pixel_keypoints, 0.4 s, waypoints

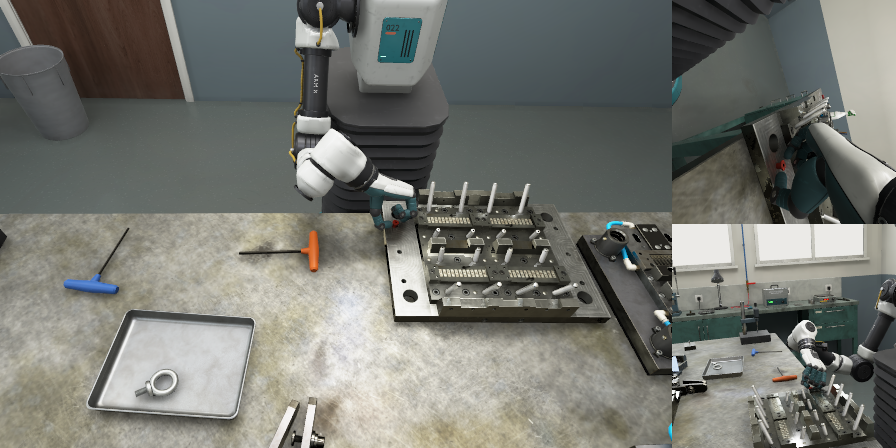R 131 6 880, 21 90 39, 91 -33 26, 10, tips 18 29 107, 18 65 108, 6 43 74, -10 40 66, -21 39 60. Camera 686, 5 -66 -75

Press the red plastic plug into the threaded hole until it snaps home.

R556421504552506498567500502t500500500i500500501m500500500r500500499l499500500
